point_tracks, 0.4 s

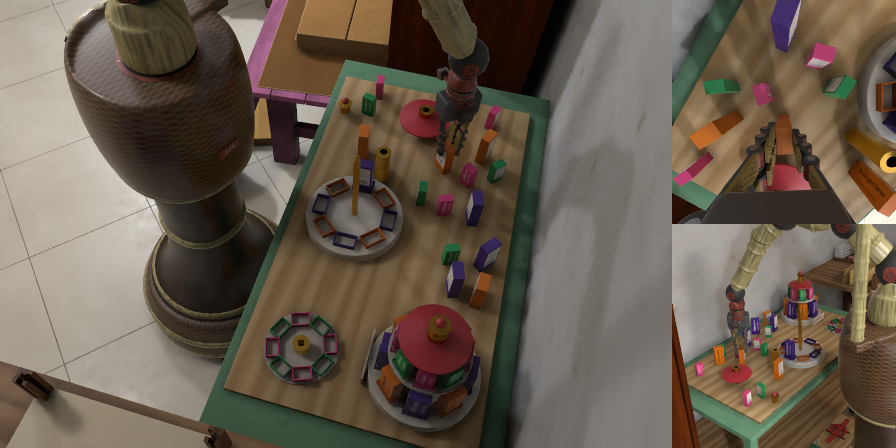R 271 -190 1469, 0 55 84, -92 32 -21, 23. Base. Camera 1986, 0 -54 -84
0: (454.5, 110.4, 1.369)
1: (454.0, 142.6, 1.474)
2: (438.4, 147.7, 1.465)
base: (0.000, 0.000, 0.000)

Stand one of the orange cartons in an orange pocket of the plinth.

0: (443.9, 99.1, 1.325)
1: (442.7, 132.1, 1.431)
2: (429.2, 139.5, 1.418)
